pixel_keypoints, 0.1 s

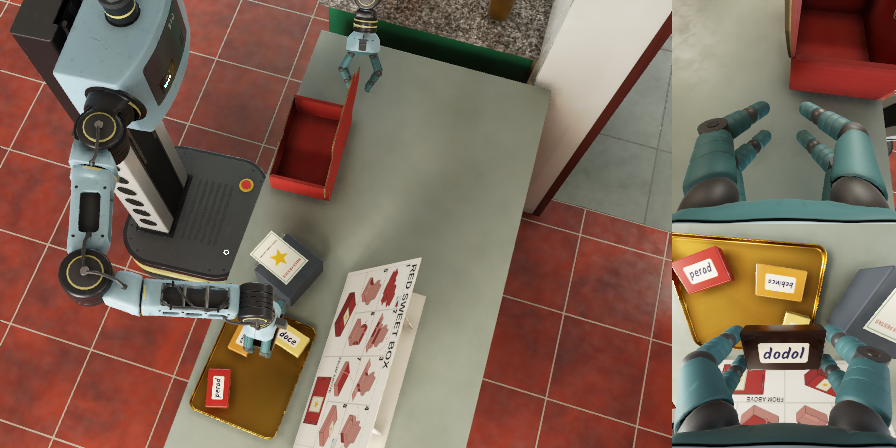R -150 227 1569, 0 36 93, 29 -90 34, 81, tips 19 -49 131, 19 48 131, -19 48 131, -19 -49 131. L 60 -359 1873, -9 92 39, -99 -12 4, 30, tips 18 23 131, 19 -23 131, -19 -23 131, -19 23 131. Base. Camera 1685, 0 -35 -94

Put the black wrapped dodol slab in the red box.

R430587517428636518441581514t500505501i500491501m500491501r500509501 L527220500512289500533292500t500500500i500500500m500500500r500501500 B500500500
